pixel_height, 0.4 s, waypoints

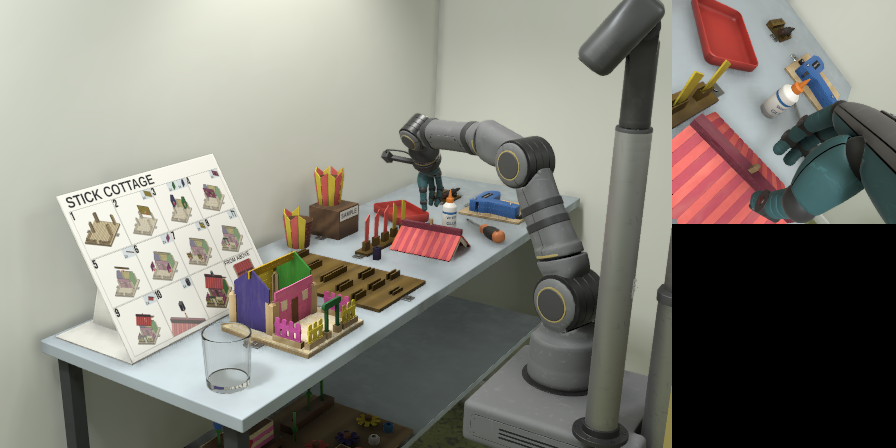R 218 544 1879, 0 100 0, 48 0 87, 36, tips 13 15 105, 17 64 105, 3 63 105. Base. Camera 653, 0 30 95, 100 0 0

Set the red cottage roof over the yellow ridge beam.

R430216071500506500501t500500500i500500500m500500500 B500500500
